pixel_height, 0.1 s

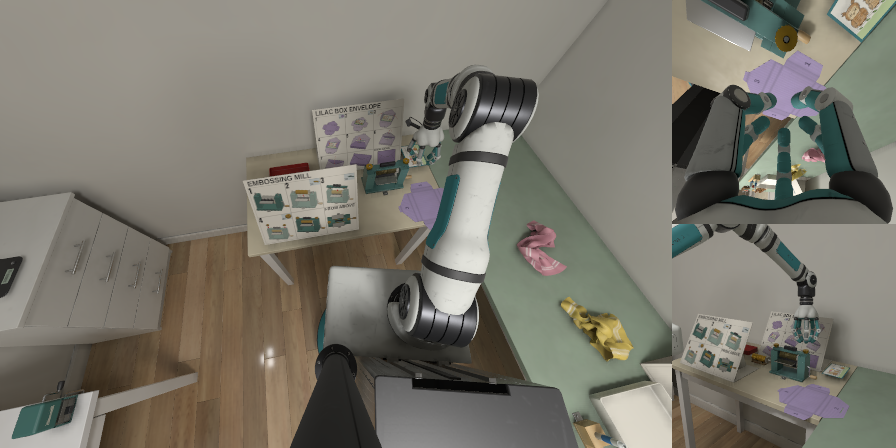R 354 699 641, 13 98 -12, 95 -15 -26, 40, tips 0 -28 146, 26 -8 147, 16 23 147, -16 23 147, -26 -8 147. Base. Camera 921, 0 90 44, 100 0 0

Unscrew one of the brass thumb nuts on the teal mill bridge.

R417152222511533506500t500500500i500500500m500500500r500500500l500500500
